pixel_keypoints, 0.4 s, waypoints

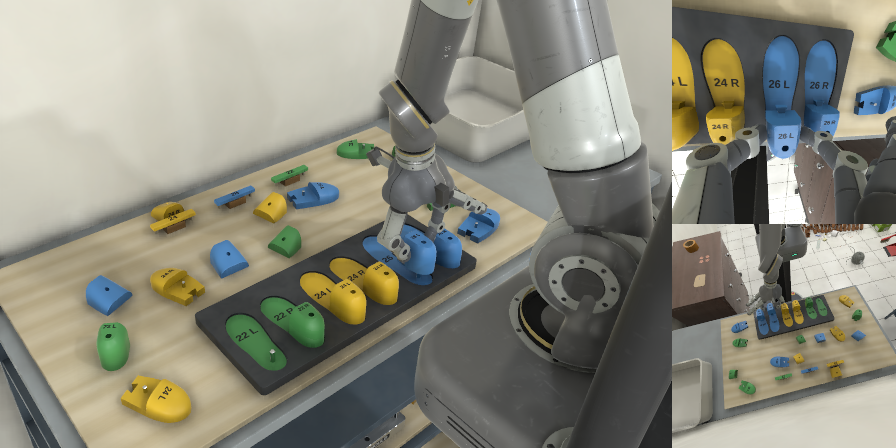R 139 29 1124, 10 74 67, 76 -49 42, 39, tips 0 -33 176, 30 126 155, 0 29 179, -30 127 155. Base. Camera 781, 3 -81 -59

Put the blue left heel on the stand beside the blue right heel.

R578447504570537507589517501t500526490i500499501m500460482r500499501 B500500500
